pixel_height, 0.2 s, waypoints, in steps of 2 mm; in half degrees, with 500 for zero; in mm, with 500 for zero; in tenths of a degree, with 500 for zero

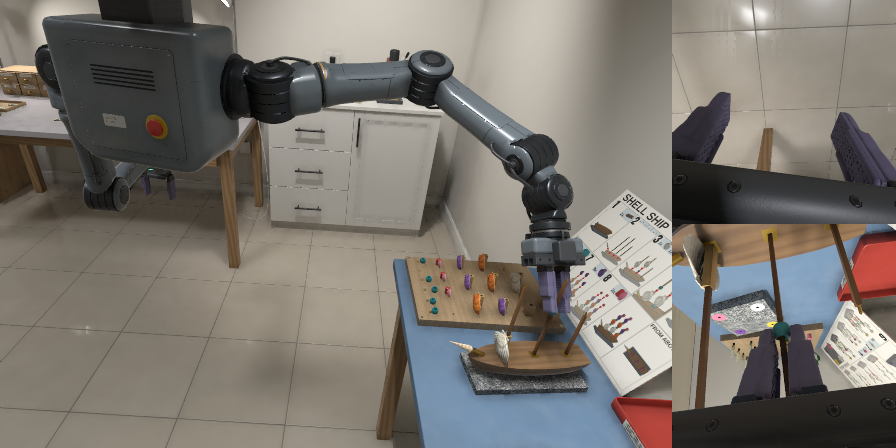R 432 482 558, 4 76 -64, 100 0 8, 14. L -621 720 1369, 0 100 0, -97 0 25, 94. Base. Camera 1430, 3 51 86, 100 -6 0

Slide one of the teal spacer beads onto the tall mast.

R547324450500500499486 L159192355
